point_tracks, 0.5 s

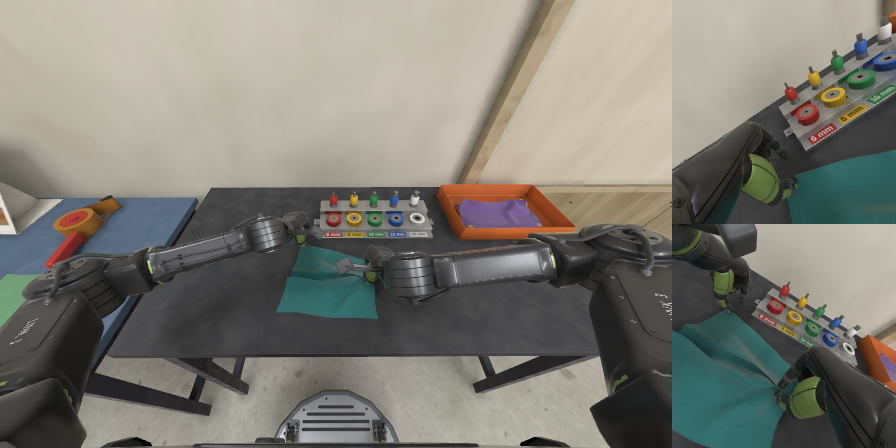R 78 136 564, -15 68 71, 5 -72 70, 0, tips 15 40 123, 16 56 124, 7 45 62, -10 43 56, -22 42 51. L -89 43 674, 17 55 82, -7 83 -55, 17, tips 15 -25 124, 15 -69 126, 6 -44 74, -10 -41 66, -22 -39 59. Base. Head 0 46. Camera 1396, 0 -69 -72
0: (379.7, 248.2, 0.478)
1: (366.0, 280.6, 0.557)
2: (365.7, 273.5, 0.571)
3: (0.015, 0.040, 0.123)
4: (0.016, 0.056, 0.124)
5: (0.007, 0.045, 0.062)
6: (-0.010, 0.043, 0.056)
7: (-0.022, 0.042, 0.051)
10: (292.6, 213.9, 0.576)
11: (304.5, 242.7, 0.664)
12: (306.2, 232.1, 0.684)
13: (0.015, -0.025, 0.124)
14: (0.015, -0.069, 0.126)
15: (0.006, -0.044, 0.074)
16: (-0.010, -0.041, 0.066)
17: (-0.022, -0.039, 0.059)
base: (0.000, 0.000, 0.000)
head: (-0.001, 0.801)

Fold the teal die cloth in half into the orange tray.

0: (379.8, 248.3, 0.478)
1: (366.1, 280.6, 0.557)
2: (365.7, 273.5, 0.571)
3: (0.016, 0.046, 0.121)
4: (0.017, 0.051, 0.123)
5: (0.007, 0.045, 0.063)
6: (-0.010, 0.042, 0.056)
7: (-0.021, 0.042, 0.051)
10: (285.7, 217.9, 0.529)
11: (299.2, 250.1, 0.613)
12: (301.3, 238.8, 0.634)
14: (0.015, -0.069, 0.125)
15: (0.006, -0.043, 0.074)
16: (-0.010, -0.040, 0.065)
17: (-0.021, -0.039, 0.059)
